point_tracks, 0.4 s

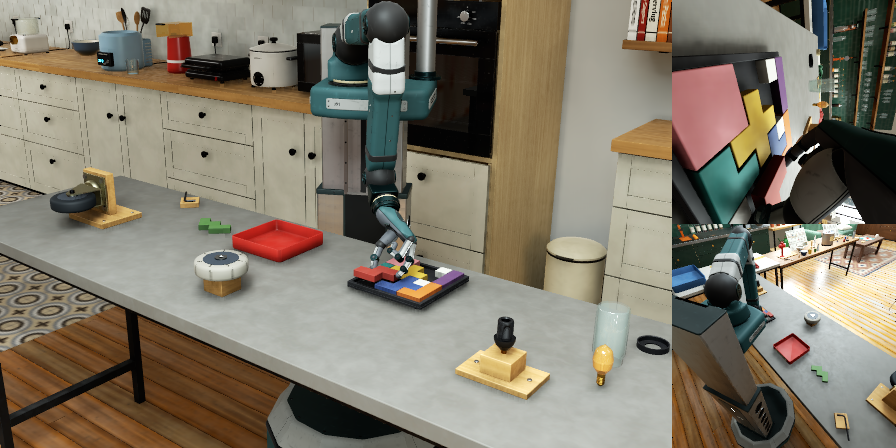R 114 100 1737, -40 88 -25, 78 20 -59, 35, tips 16 12 124, 15 80 125, 6 45 63. Base. Camera 1561, -1 -95 -33
0: (406.9, 220.5, 1.767)
1: (376.2, 265.1, 1.754)
2: (396.7, 270.8, 1.721)
3: (0.016, 0.012, 0.124)
4: (0.015, 0.080, 0.125)
5: (0.006, 0.045, 0.063)
base: (0.000, 0.000, 0.000)

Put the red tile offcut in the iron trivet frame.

0: (407.1, 222.9, 1.769)
1: (379.0, 268.3, 1.752)
2: (394.0, 272.6, 1.728)
3: (0.016, 0.031, 0.121)
4: (0.017, 0.060, 0.122)
